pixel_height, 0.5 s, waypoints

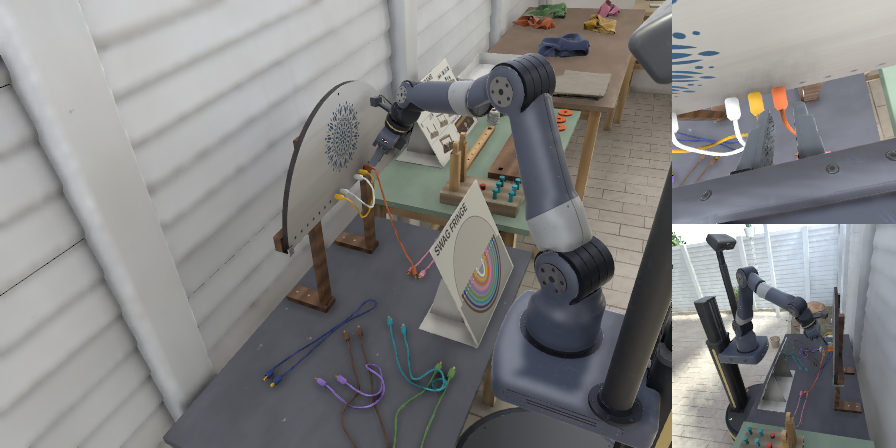R 39 678 1254, -45 86 25, 45 -2 89, 21. Base. Camera 1040, -6 57 82, 99 10 0

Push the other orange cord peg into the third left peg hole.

R410134428513469502513 B500500500
